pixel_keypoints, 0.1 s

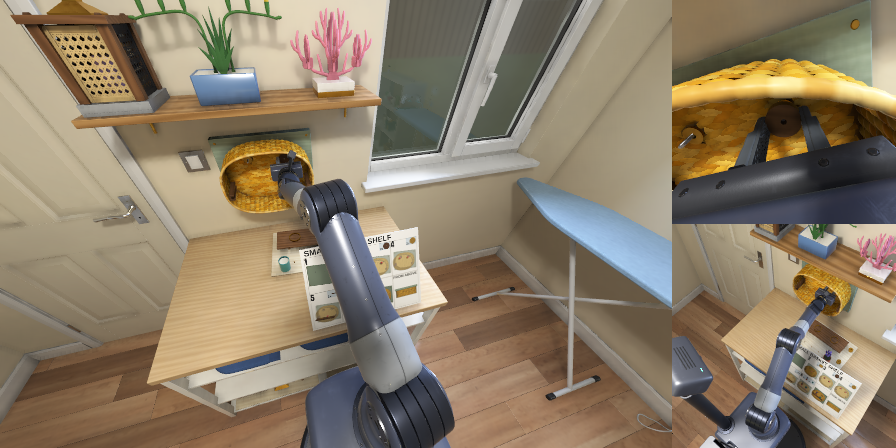R -207 -257 895, -26 -66 71, 97 -17 19, 38. Base. Head -14 43. Camera 810, 0 -73 -68

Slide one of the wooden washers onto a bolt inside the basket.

R451424504445402508450401500 B500500500 E499500
